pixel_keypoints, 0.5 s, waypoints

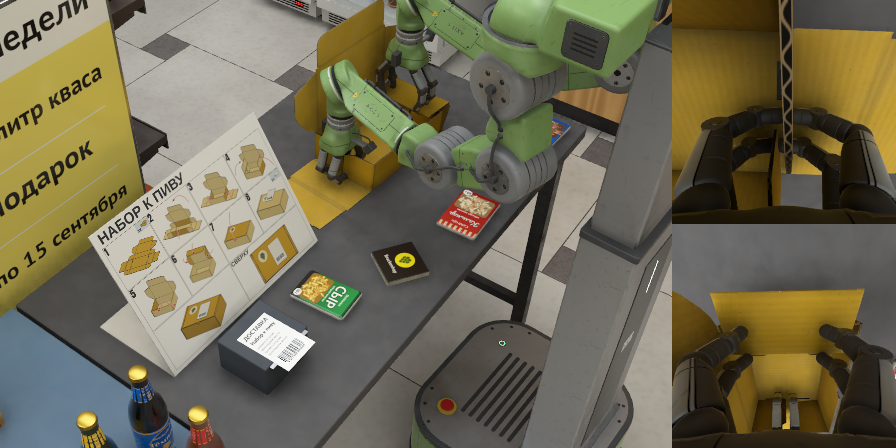R 157 -295 2025, -1 72 70, 76 46 -46, 79, tips 18 -48 147, 18 47 145, -18 48 146, -18 -47 146. L 10 -108 1971, -1 71 71, -65 54 -54, 0, tips 19 9 127, 18 -5 127, -18 -14 127, -18 0 127. Base. Camera 1298, 0 -71 -70

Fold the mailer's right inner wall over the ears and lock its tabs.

R570242495547293497585321496t500500500i500502502m500501501r500500501 L504374505501440504507433504t500496500i500509498m500506498r500495497 B500500500
